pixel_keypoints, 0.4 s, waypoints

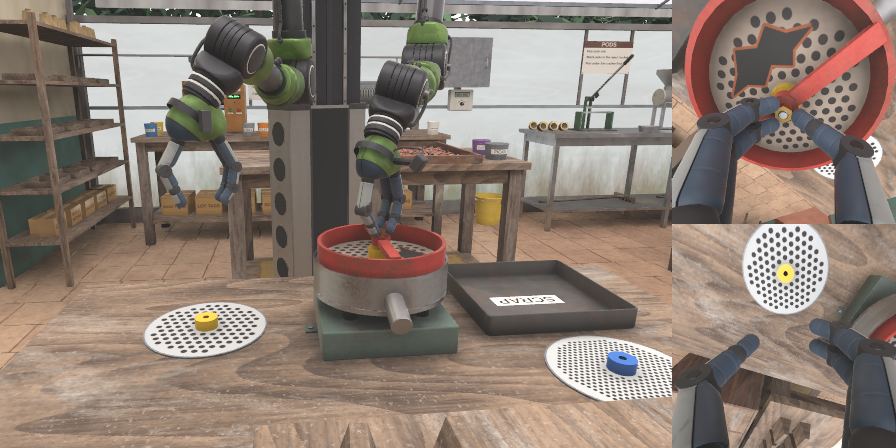R -212 -45 780, 0 97 25, 83 -15 54, 50, tips 0 -34 146, 12 33 147, -12 33 147. L 75 3 844, 5 95 31, -64 27 -72, 11, tips 0 16 145, 12 -13 146, -12 -11 145. Base. Camera 1189, 0 -97 -26

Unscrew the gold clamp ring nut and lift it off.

R360340500342460498388452502t500500500i500499500m500499500 L538396511531502517553500486t500503500i500497500m500497500 B500500500
